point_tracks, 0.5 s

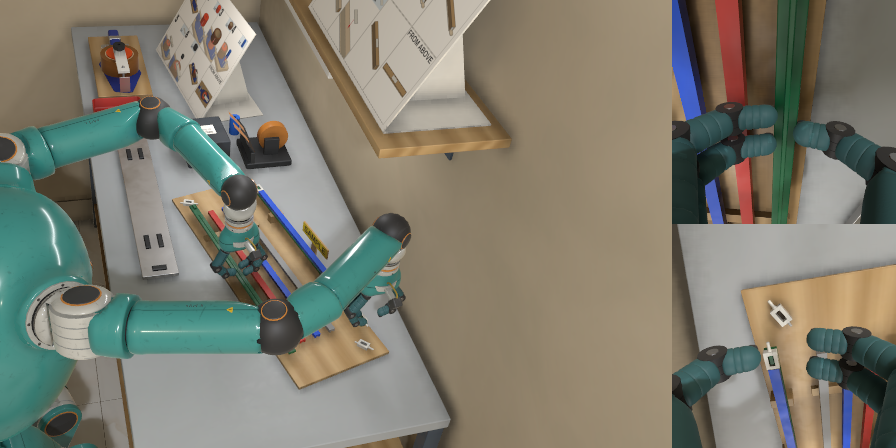R 69 191 1666, -14 75 64, -89 18 -41, 31, tips 0 -25 129, 12 23 131, -12 23 131. L -216 109 1813, -9 74 67, -86 29 -43, 11, tips 0 15 129, 12 -13 131, -12 -13 131. Base. Camera 1310, 13 -75 -64
0: (379.4, 275.1, 1.588)
1: (379.9, 314.1, 1.676)
2: (358.0, 319.9, 1.655)
3: (0.000, -0.025, 0.129)
4: (0.012, 0.023, 0.131)
5: (-0.012, 0.023, 0.131)
10: (238.1, 232.5, 1.732)
11: (231.5, 274.1, 1.806)
12: (244.0, 269.8, 1.819)
13: (0.000, 0.015, 0.129)
14: (0.012, -0.013, 0.131)
15: (-0.012, -0.013, 0.131)
base: (0.000, 0.000, 0.000)

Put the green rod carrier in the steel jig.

0: (379.4, 275.1, 1.588)
1: (379.9, 314.1, 1.676)
2: (357.9, 319.9, 1.655)
4: (0.012, 0.023, 0.130)
5: (-0.012, 0.023, 0.130)
10: (212.7, 208.1, 1.770)
11: (209.0, 249.4, 1.845)
12: (217.4, 247.0, 1.853)
13: (0.000, 0.008, 0.126)
14: (0.012, -0.008, 0.129)
15: (-0.012, -0.007, 0.129)
